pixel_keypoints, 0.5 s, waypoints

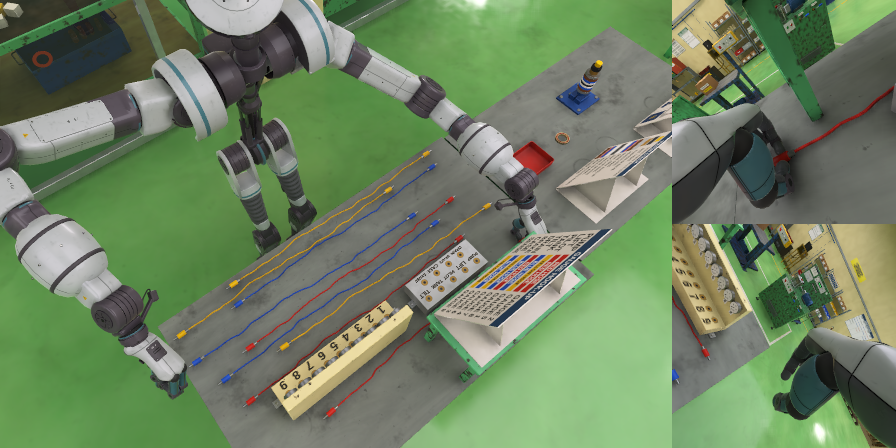R -414 401 1215, -17 78 60, 85 43 -31, 13, tips 21 34 153, 23 81 155, 9 54 93. L 667 64 1766, 0 48 88, -64 -67 37, 2, tips 24 -40 132, 27 -72 134, 9 -54 90. Base. Camera 1580, 0 -48 -88

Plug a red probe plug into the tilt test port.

R330696500326735501338748499t500499500i500500500m500500500 L702480468688504469691507471t501494499i501505499m500500493 B500500500
